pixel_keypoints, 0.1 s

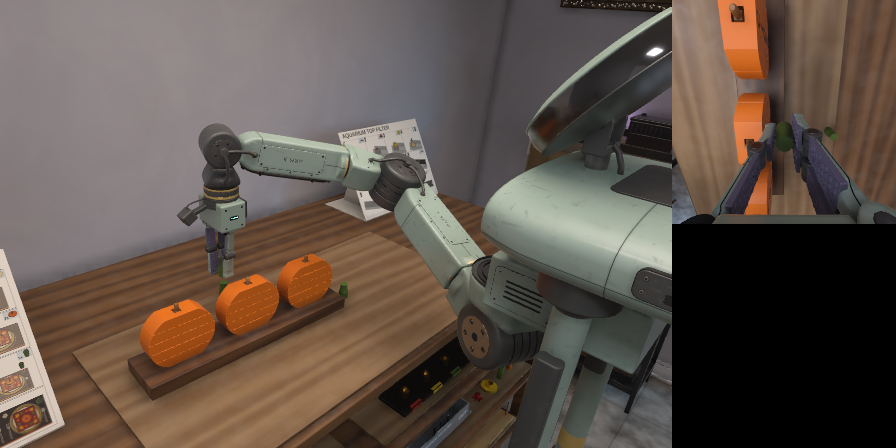R -224 84 980, -7 91 41, -68 -35 65, 19. Base. Camera 654, 6 -91 -41

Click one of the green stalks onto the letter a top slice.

R402452469408543472398534468 B500500500
